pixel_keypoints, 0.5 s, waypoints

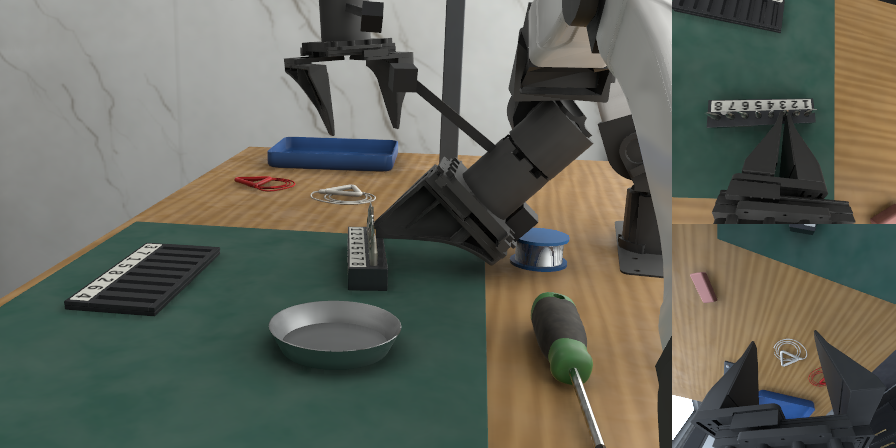R 32 -116 921, 6 97 24, -94 13 -30, 75. L 44 1 778, -69 64 33, 22 -25 94, 5. Camera 238, 1 -97 -26

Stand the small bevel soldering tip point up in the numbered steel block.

R521183500 L637375500547494509541510491
